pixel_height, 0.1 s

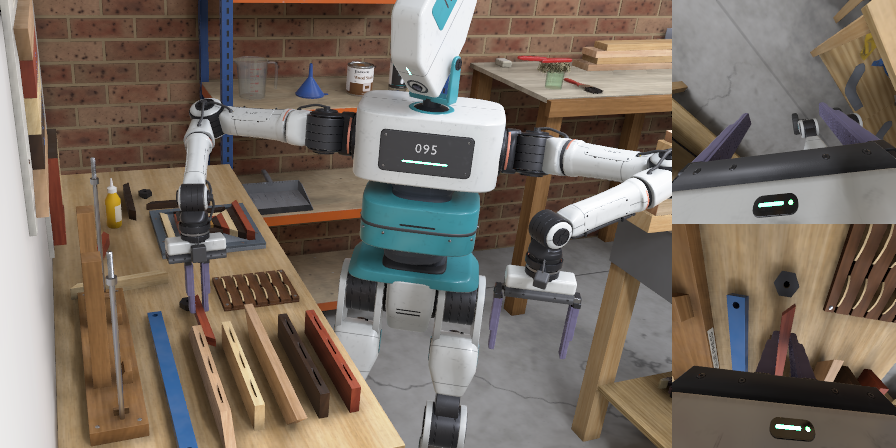R -263 899 1465, 5 99 -12, 94 0 35, 19. L 431 819 1244, 0 100 0, -99 0 17, 128. Base. Camera 957, 2 42 91, 100 -6 0

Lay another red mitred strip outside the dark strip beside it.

R197292083500496500481 L526345138 B500500500
